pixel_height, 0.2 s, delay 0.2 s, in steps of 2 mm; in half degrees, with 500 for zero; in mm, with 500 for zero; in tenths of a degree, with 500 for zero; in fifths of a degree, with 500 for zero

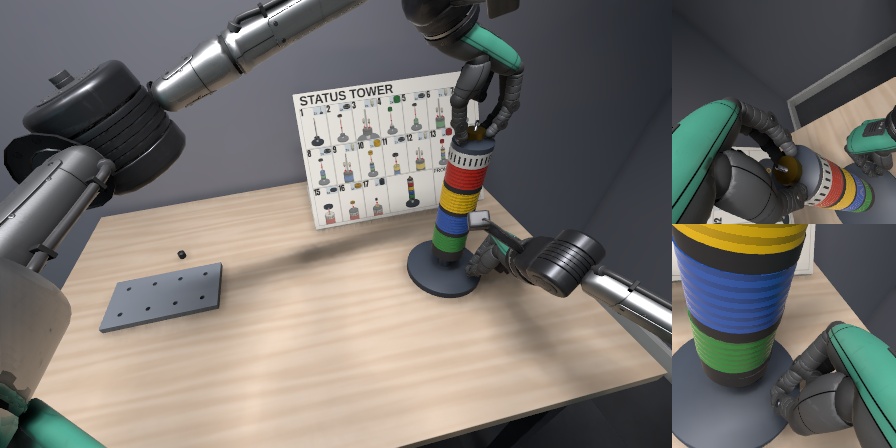R 220 470 384, -34 92 20, 47 -2 88, 0, tips 14 43 123, 17 50 125, 6 45 63, -10 43 56, -22 42 51. L 178 204 410, -1 100 1, -95 0 -32, 26, tips 17 -25 124, 24 -66 124, 7 -68 124, -10 -43 56, -22 -42 51. Base. Head 25 33. Camera 1261, -5 66 75, 100 7 0

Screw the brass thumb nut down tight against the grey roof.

R471274388498500499500t504520491i505477489m500500500r500500500l500500500 L476129528500399499501t500500500i500498500m500500500r500500503l501502502 B500500500
